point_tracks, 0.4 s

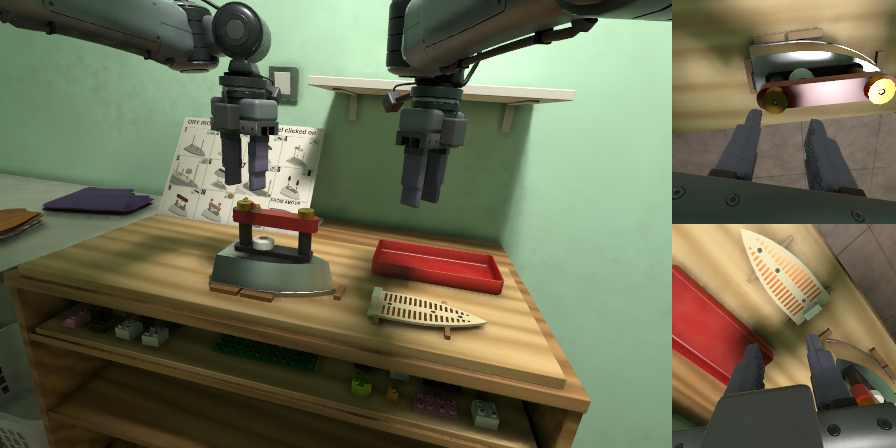R 127 -42 529, -7 95 31, -71 17 -68, 42. L -146 -71 566, -7 95 32, 86 22 -46, 42. Base. Camera 321, 7 -95 -31
0: (432.5, 111.2, 0.492)
1: (430.7, 192.5, 0.550)
2: (408.0, 197.3, 0.508)
10: (243.0, 99.6, 0.528)
11: (258.8, 181.7, 0.551)
12: (230.3, 175.7, 0.580)
base: (0.000, 0.000, 0.000)

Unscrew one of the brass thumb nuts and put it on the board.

0: (432.7, 111.1, 0.492)
1: (431.1, 192.4, 0.550)
2: (408.4, 197.2, 0.508)
10: (243.2, 99.5, 0.528)
11: (259.1, 181.6, 0.552)
12: (230.6, 175.6, 0.580)
base: (0.019, 0.026, -0.060)
